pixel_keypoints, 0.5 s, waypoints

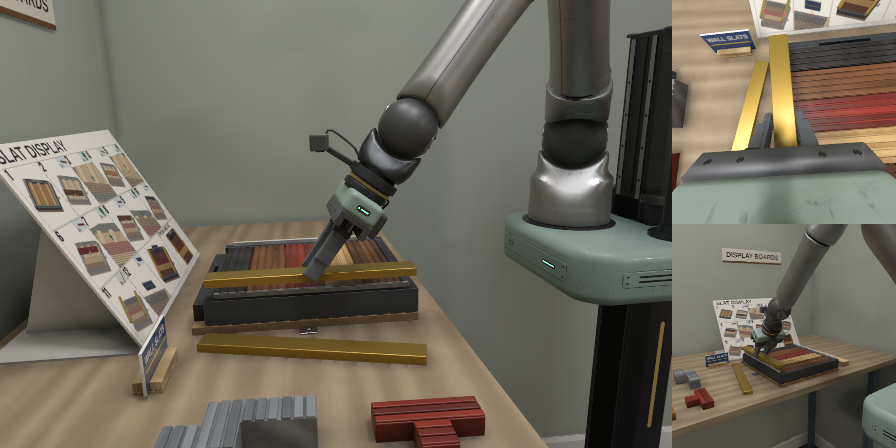R -31 58 681, -56 82 14, -10 -23 97, 31. Base. Camera 1150, -3 -97 -23

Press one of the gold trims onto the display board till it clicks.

R525475507476586530475578486
